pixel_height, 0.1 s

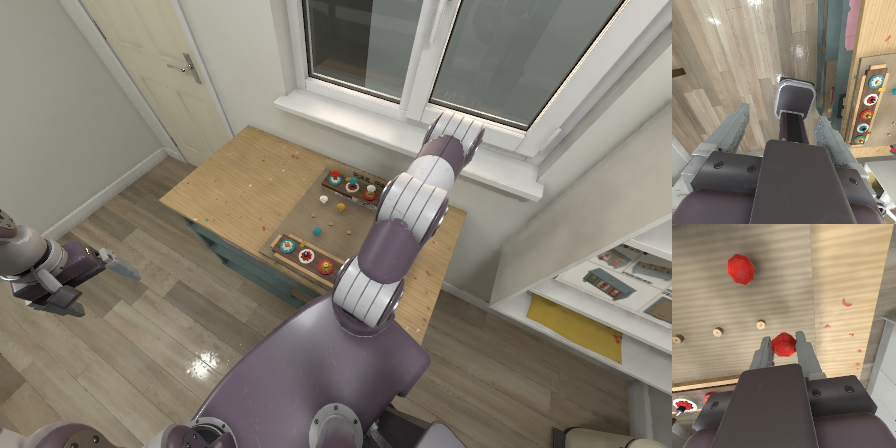R 232 804 406, 1 100 1, 87 0 -49, 34. L -453 488 157, 0 100 0, 73 0 68, 94. Base. Head -43 57. Camera 901, 0 84 54, 100 0 0

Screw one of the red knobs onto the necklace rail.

R391257104499500501494 L105290413500500500500
